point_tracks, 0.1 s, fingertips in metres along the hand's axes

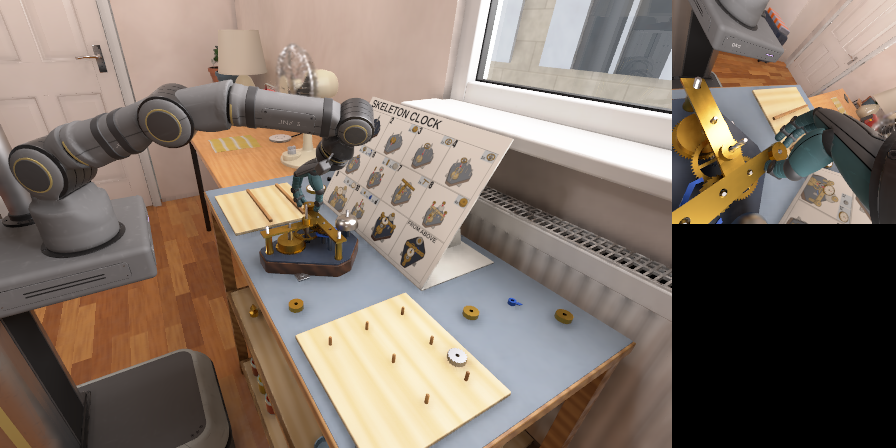R -58 -43 753, -1 87 50, -77 -32 55, 29, tips 13 19 105, 20 60 106, 5 60 105. Base. Camera 428, 1 -87 -50
0: (306.4, 148.5, 0.694)
1: (316.6, 206.4, 0.740)
2: (299.9, 199.7, 0.767)
3 thumb: (0.013, 0.019, 0.105)
4 index: (0.020, 0.060, 0.106)
5 middle: (0.005, 0.060, 0.105)
base: (0.000, 0.000, 0.000)

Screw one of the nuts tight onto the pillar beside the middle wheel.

0: (306.4, 148.2, 0.693)
1: (314.6, 205.4, 0.742)
2: (301.9, 200.1, 0.764)
3 thumb: (0.013, 0.025, 0.105)
4 index: (0.020, 0.055, 0.106)
5 middle: (0.005, 0.055, 0.105)
